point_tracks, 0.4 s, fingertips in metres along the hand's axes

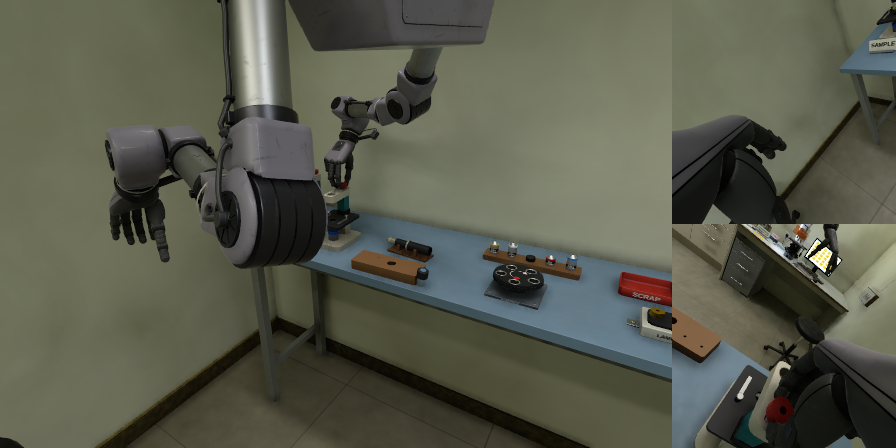R 22 -132 1315, 5 93 38, -62 32 -71, 22, tips 15 28 124, 22 66 125, 5 65 125, -11 40 63, -27 37 57. L -340 40 758, 5 92 39, 60 28 -75, 96, tips 15 12 123, 26 -105 124, 5 -106 125, -16 -106 122, -40 -102 103. Base. Camera 561, -4 -93 -37
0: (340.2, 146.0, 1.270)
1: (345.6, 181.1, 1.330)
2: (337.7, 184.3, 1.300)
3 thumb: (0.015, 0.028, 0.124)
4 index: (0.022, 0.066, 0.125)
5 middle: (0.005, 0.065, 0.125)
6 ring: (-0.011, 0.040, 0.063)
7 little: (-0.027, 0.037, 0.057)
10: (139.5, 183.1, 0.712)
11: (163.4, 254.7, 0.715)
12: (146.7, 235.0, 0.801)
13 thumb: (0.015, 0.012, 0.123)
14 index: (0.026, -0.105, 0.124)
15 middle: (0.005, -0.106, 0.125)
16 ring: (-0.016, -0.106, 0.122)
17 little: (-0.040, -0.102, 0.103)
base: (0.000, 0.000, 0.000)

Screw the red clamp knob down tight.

0: (339.7, 146.2, 1.268)
1: (345.4, 182.4, 1.316)
2: (337.3, 183.3, 1.311)
3 thumb: (0.017, 0.048, 0.118)
4 index: (0.021, 0.058, 0.123)
5 middle: (0.005, 0.057, 0.121)
6 ring: (-0.011, 0.040, 0.059)
7 little: (-0.027, 0.037, 0.054)
10: (139.3, 183.2, 0.711)
11: (163.3, 254.8, 0.714)
12: (146.6, 235.1, 0.801)
